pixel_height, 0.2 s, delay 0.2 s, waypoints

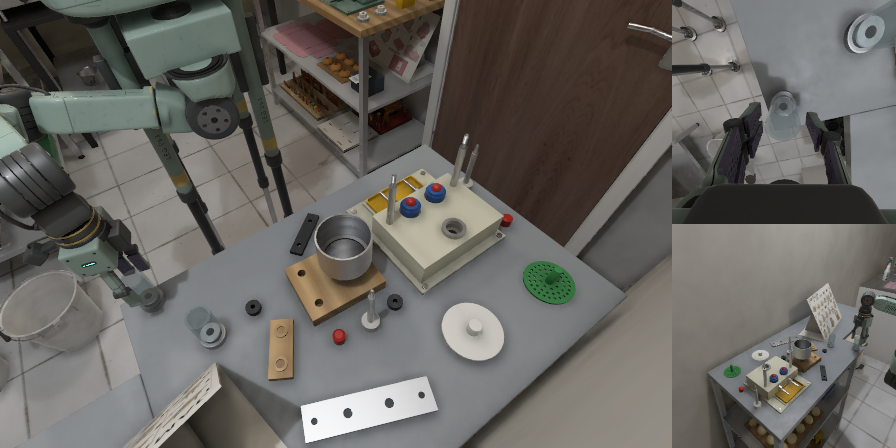R -380 529 307, 0 100 1, 32 0 -95, 57. Base. Camera 609, -4 78 62, 100 6 0

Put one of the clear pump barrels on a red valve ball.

R134282074499502500500
